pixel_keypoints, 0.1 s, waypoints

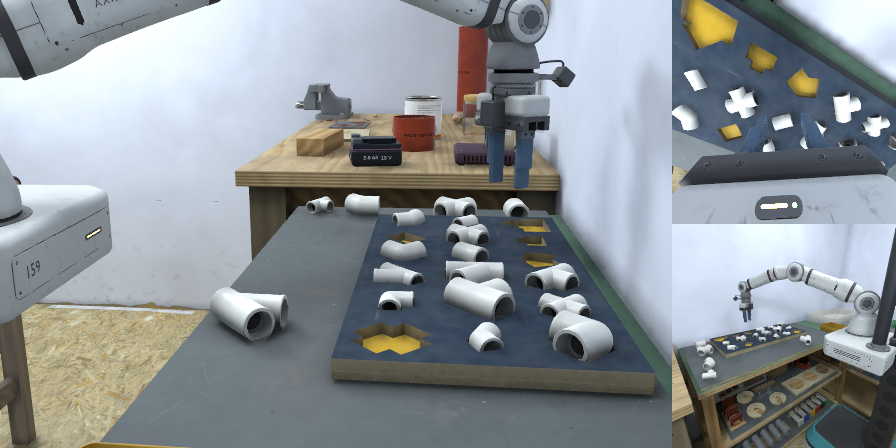R 255 -69 1075, 1 97 23, 43 21 -88, 48. Base. Camera 349, -1 -97 -24

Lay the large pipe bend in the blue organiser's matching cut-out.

R643307549625421544661428547 B500500500
